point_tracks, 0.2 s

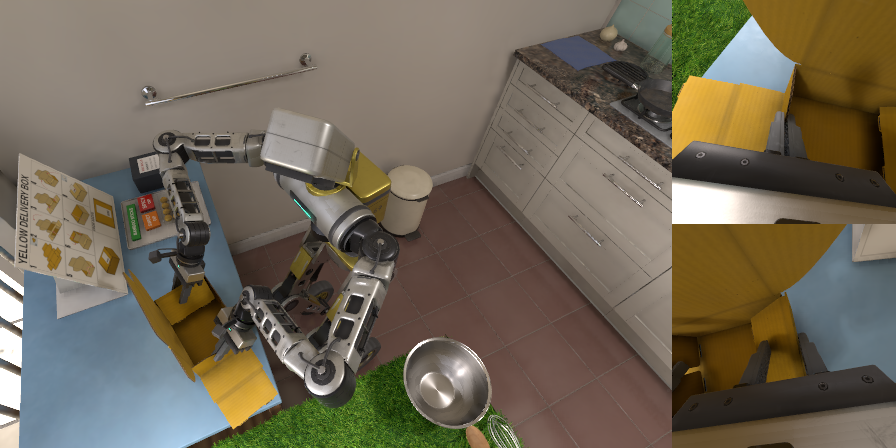R -438 194 1068, -38 81 45, -62 -58 53, 40. L -308 340 993, -55 77 32, -62 -64 46, 3. Base. Camera 1057, 3 -60 -80
0: (187.4, 259.5, 1.014)
1: (183.1, 299.6, 1.052)
2: (174.5, 285.2, 1.084)
10: (238.5, 322.0, 0.954)
11: (214.9, 350.2, 0.998)
12: (219.1, 357.0, 0.987)
base: (0.000, 0.000, 0.000)

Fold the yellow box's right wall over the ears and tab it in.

0: (191.5, 266.9, 1.019)
1: (184.7, 302.3, 1.071)
2: (175.4, 286.4, 1.094)
10: (238.2, 322.1, 0.954)
11: (214.9, 350.5, 0.998)
12: (218.6, 356.6, 0.989)
